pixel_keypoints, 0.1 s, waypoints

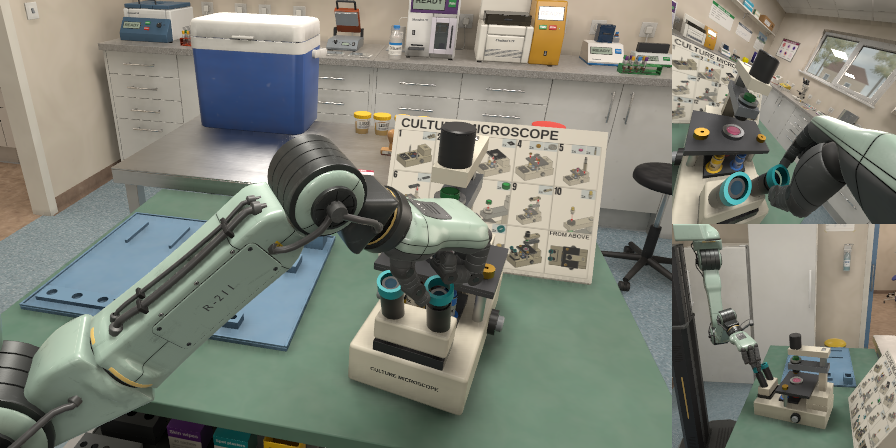R 127 73 646, 19 73 65, 88 -42 21, 17, tips 19 30 149, 20 79 150, 8 54 76, -13 51 67. Camera 561, 3 -89 -45

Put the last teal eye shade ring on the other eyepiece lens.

R597487512595601513610589508t501510498i501490498m500500500r500499501
